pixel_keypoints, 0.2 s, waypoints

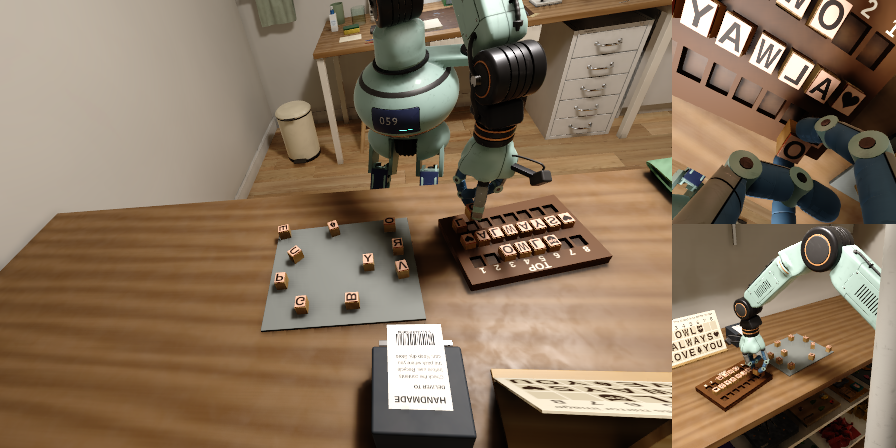R 271 -36 655, 15 69 71, -98 19 1, 30, tips 0 28 102, 18 9 147, -18 10 147. Camera 1356, -17 -71 -68

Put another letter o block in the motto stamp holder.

R649404519649480512632484513t500500499i490498496m511499496
